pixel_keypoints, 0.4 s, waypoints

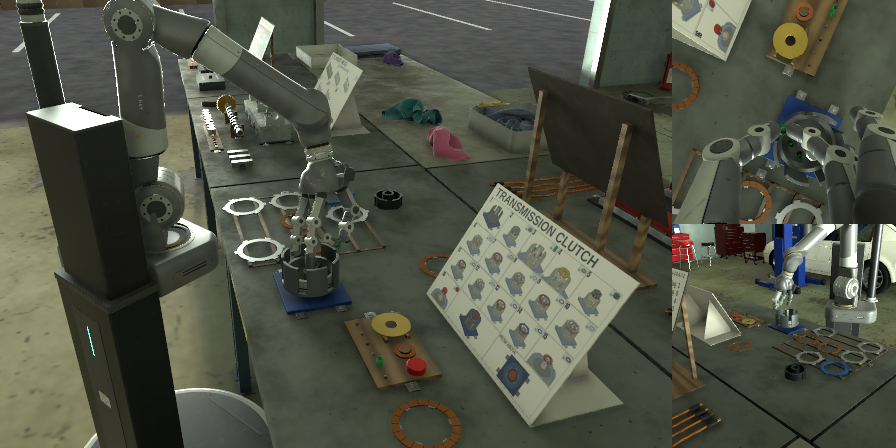R 3 26 1293, 21 96 19, -79 28 -54, 7, tips 0 -17 175, 30 95 177, 0 13 178, -30 95 177. Base. Camera 1601, 0 -89 -45

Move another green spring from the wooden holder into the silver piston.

R473460496482538487473541494t500507497m500489496r500500499 B501500500
